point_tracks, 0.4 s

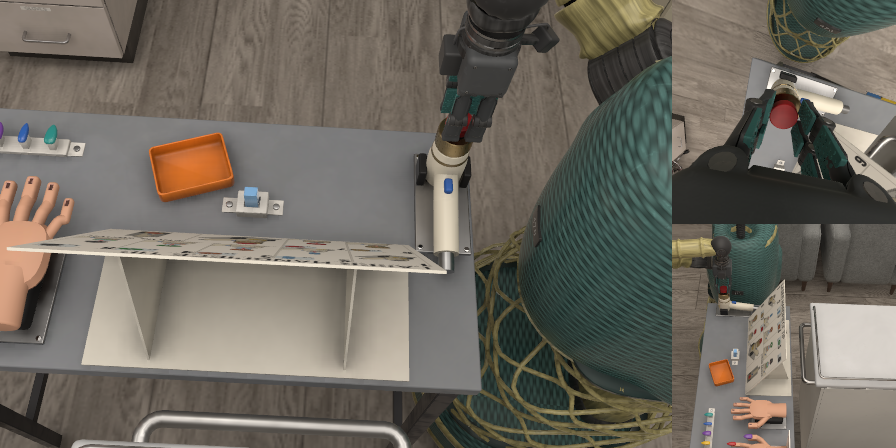R 164 -139 851, -4 46 88, -3 88 -47, 33. Camera 844, 4 -45 -89
0: (484.7, 50.9, 0.745)
1: (460.9, 99.1, 0.864)
2: (463.3, 132.2, 0.839)

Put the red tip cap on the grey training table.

0: (475.8, 39.6, 0.733)
1: (453.0, 93.1, 0.849)
2: (454.8, 120.1, 0.829)
